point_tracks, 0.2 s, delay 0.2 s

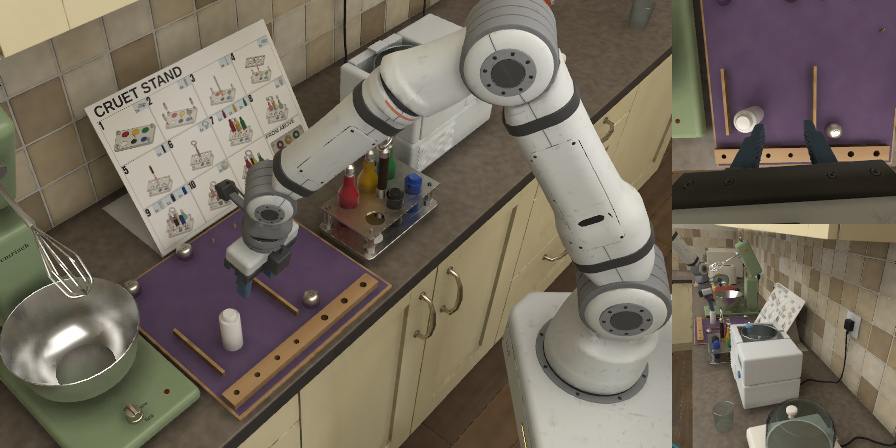R -127 88 1165, -18 59 79, 63 -55 55, 46. Base. Camera 1011, 1 -71 -70
0: (262.7, 235.3, 1.070)
1: (240.7, 291.0, 1.147)
2: (269.1, 266.5, 1.183)
base: (0.000, 0.000, 0.000)

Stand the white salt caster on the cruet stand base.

0: (230.7, 258.7, 1.050)
1: (210.3, 313.2, 1.127)
2: (241.9, 288.9, 1.162)
